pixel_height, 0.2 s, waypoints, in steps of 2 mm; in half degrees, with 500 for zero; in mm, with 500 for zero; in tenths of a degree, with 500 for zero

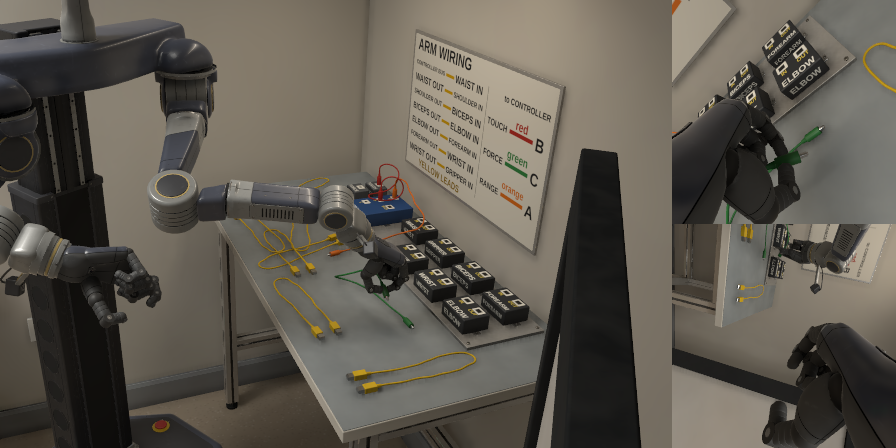R -269 585 887, 68 53 -51, 60 0 80, 23, tips 16 20 106, 16 74 107, 7 43 74, -10 40 66, -22 39 60. L 125 755 1256, -2 100 6, -92 0 -38, 1, tips 18 -34 106, 19 -56 108, 6 -45 62, -10 -43 56, -22 -42 51. Base. Camera 1637, 1 43 90, 100 -3 0

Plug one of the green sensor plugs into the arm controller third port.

R140314526500500500501t500500500i500500500m500500499r500500500l500500500 L383291441500500500499t500493496i501509495m500500501r500500500l501500500 B502493524
